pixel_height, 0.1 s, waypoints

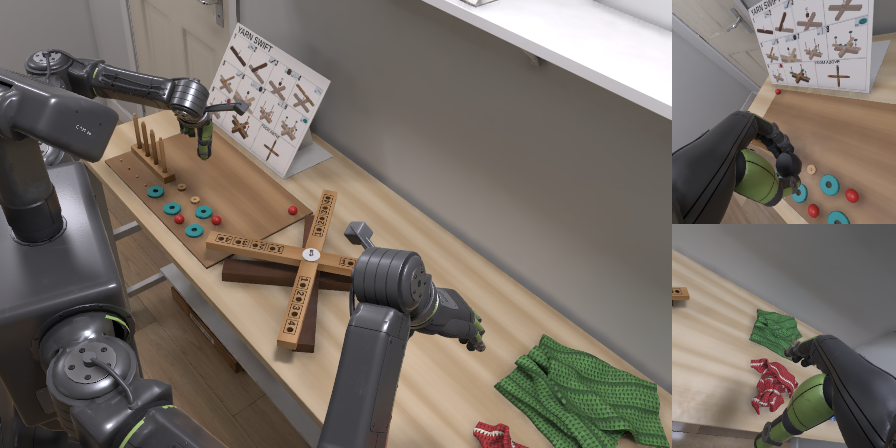R 187 657 482, 0 100 0, 89 0 45, 96, tips 15 -12 123, 21 106 124, 4 106 125, -13 107 122, -28 104 102. L -233 812 1114, -1 100 1, 12 1 -99, 26, tips 15 -26 124, 24 -66 126, 6 -67 125, -10 -42 56, -22 -42 51. Base. Camera 1023, 6 67 74, 100 -9 0

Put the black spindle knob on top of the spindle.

R425343366500500500500 L243171212499510500485t502480494i498512497m500510497r499500501l501501501 B500500500
